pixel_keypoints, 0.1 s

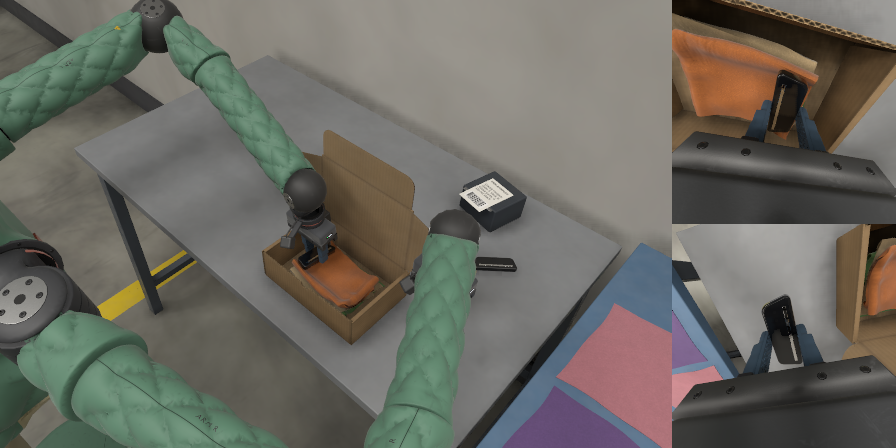R 193 164 1096, -1 70 72, -72 -50 48, 35. L -45 65 1310, 8 64 77, -71 -50 49, 35. Base. Camera 1052, 1 -70 -72

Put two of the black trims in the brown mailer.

R608566500609636501588614499 L472491501473529502488546505 B500500500
